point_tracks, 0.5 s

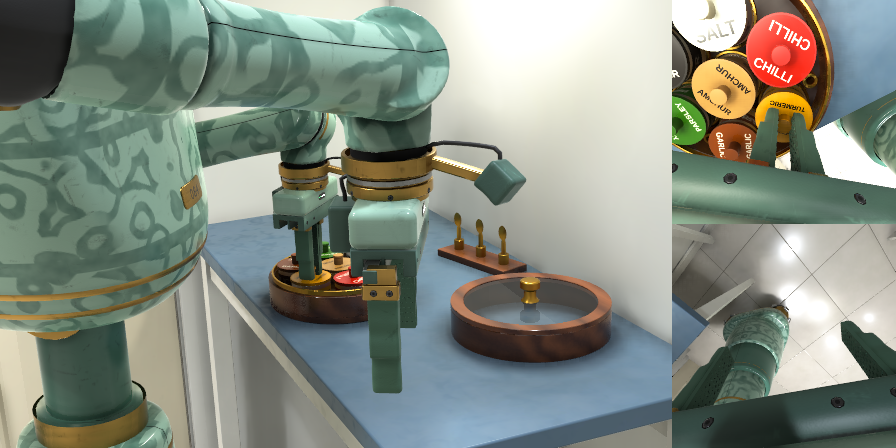R 46 91 813, 5 96 29, -16 30 -94, 110. L -36 62 1472, 5 95 30, -42 29 -86, 13. Base. Camera 550, -5 -96 -29
0: (389.2, 190.6, 0.778)
1: (403.5, 309.5, 0.874)
2: (385.3, 377.7, 0.752)
10: (304.4, 184.3, 1.437)
11: (304.2, 271.3, 1.458)
12: (314.7, 263.5, 1.487)
base: (0.000, 0.000, 0.000)

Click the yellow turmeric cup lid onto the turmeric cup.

0: (389.5, 190.8, 0.778)
1: (403.8, 309.6, 0.874)
2: (385.6, 377.9, 0.752)
10: (304.2, 185.7, 1.438)
11: (301.4, 274.6, 1.453)
12: (317.0, 263.0, 1.495)
